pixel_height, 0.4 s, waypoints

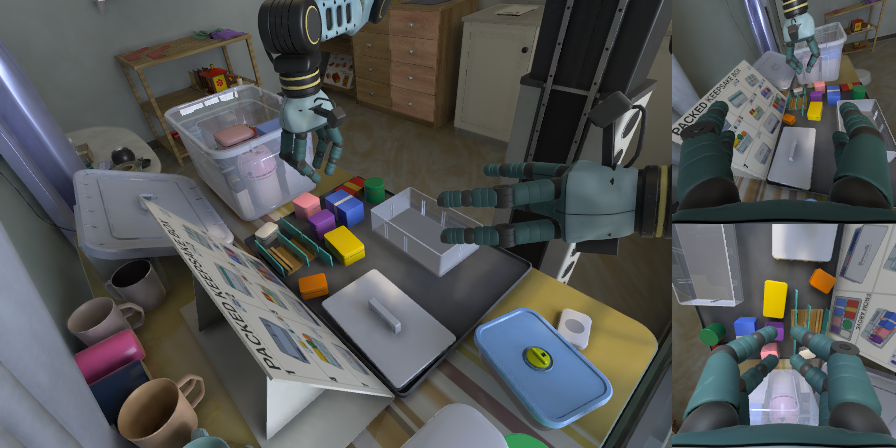R -73 309 536, 0 100 0, -77 0 -63, 12, tips 19 -14 131, 19 14 131, -19 14 131, -19 -14 131. L 126 241 314, -80 28 54, 60 28 75, 112, tips 19 66 131, 19 -66 131, -19 -66 131, -19 66 131. Base. Camera 513, -8 63 77, 99 12 0

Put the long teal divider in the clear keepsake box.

R315167204500500500501t500500500i500500500m500500500r500500500 L476198272500500500500 B534499499
